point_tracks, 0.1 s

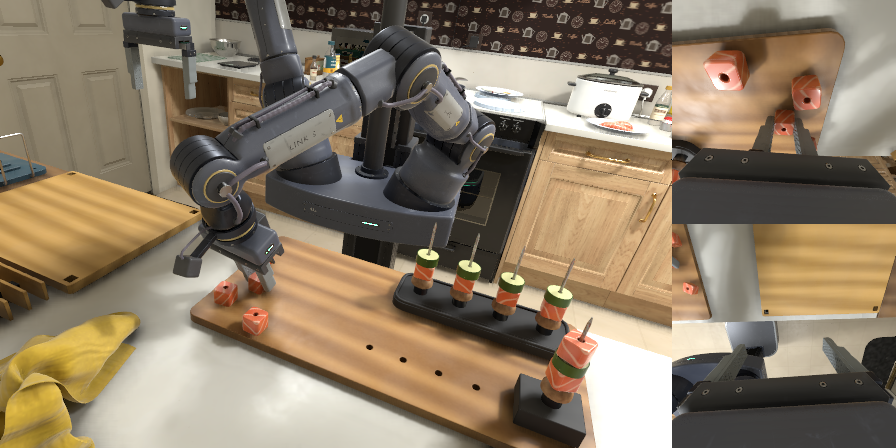R -325 -258 769, -9 88 47, -94 -24 26, 110. L -121 86 646, 14 66 74, -84 -32 44, 26. Base. Camera 421, 9 -88 -46
0: (154.9, 14.8, 0.713)
1: (191.3, 91.3, 0.752)
2: (134.4, 81.1, 0.786)
10: (234.5, 227.7, 0.558)
11: (247.7, 271.7, 0.656)
12: (269.8, 282.9, 0.636)
base: (0.000, 0.000, 0.000)

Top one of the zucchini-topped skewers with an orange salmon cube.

0: (155.0, 14.8, 0.713)
1: (191.3, 91.4, 0.752)
2: (134.3, 81.0, 0.786)
10: (235.3, 225.8, 0.556)
11: (248.9, 270.5, 0.654)
12: (270.3, 281.2, 0.634)
